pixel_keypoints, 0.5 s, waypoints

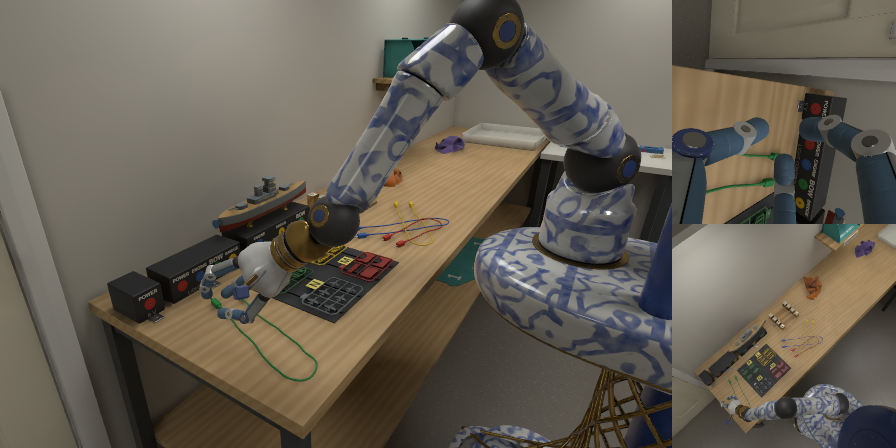R -192 125 707, -75 52 41, -38 -85 37, 30, tips 0 -23 146, 20 12 146, -20 12 146. Base. Camera 514, 0 -91 -41

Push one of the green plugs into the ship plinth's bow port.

R442566608407606646420572659t500499500i500500500m499500500 B500500500
